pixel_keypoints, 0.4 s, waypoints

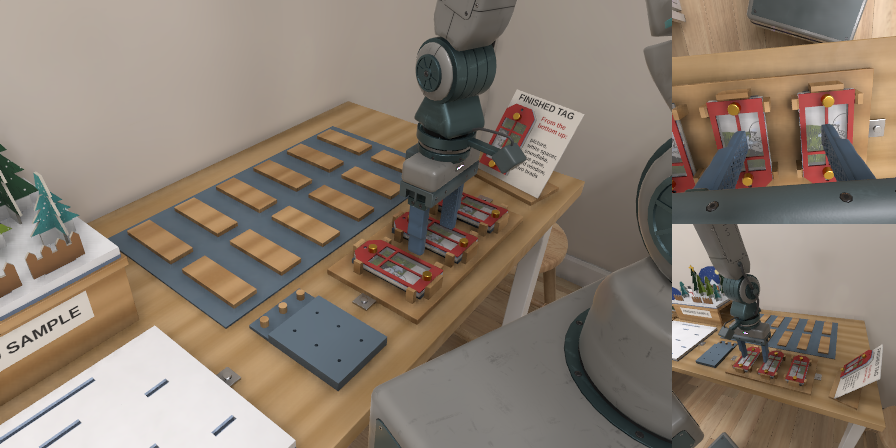R 130 10 736, -1 82 57, -65 43 -63, 68. Base. Camera 496, 1 -82 -58

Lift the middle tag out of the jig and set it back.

R607367569613463560581501565 B500500500
